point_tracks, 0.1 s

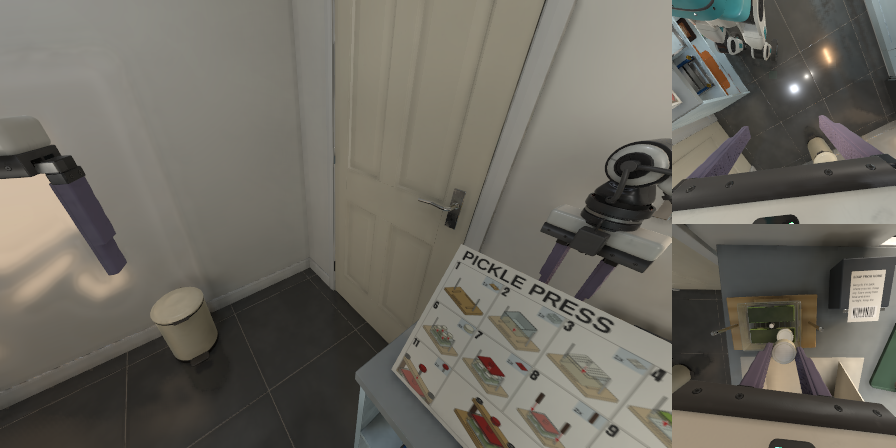R 428 138 453, 0 86 51, 49 44 -75, 42. L -346 57 278, 0 86 51, -97 13 -22, 128. Base. Camera 521, 0 -86 -51
0: (589.9, 244.0, 0.392)
1: (537.4, 284.1, 0.477)
2: (575.9, 305.9, 0.430)
10: (-37.7, 172.5, 0.217)
11: (-38.5, 282.3, 0.261)
12: (117.0, 260.2, 0.294)
base: (0.000, 0.000, 0.000)

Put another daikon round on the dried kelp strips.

0: (587.8, 248.7, 0.409)
1: (537.5, 287.1, 0.493)
2: (574.3, 307.1, 0.448)
10: (-37.8, 172.4, 0.217)
11: (-38.6, 282.3, 0.261)
12: (117.0, 260.2, 0.294)
